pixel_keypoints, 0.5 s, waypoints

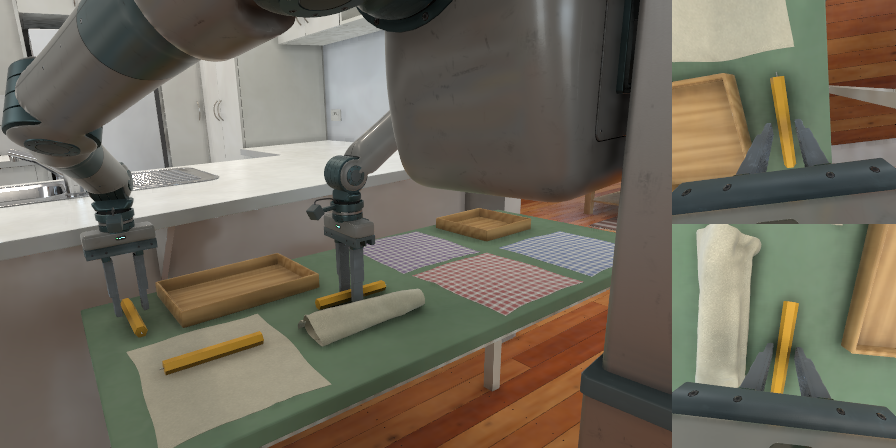R 33 147 997, 5 97 25, -52 -19 83, 38. L -420 169 940, 5 97 25, -83 18 -52, 40. Base. Camera 413, -5 -97 -25

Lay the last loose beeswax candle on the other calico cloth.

R512521500522606500507593500 L287549505282637505312625505 B500500500
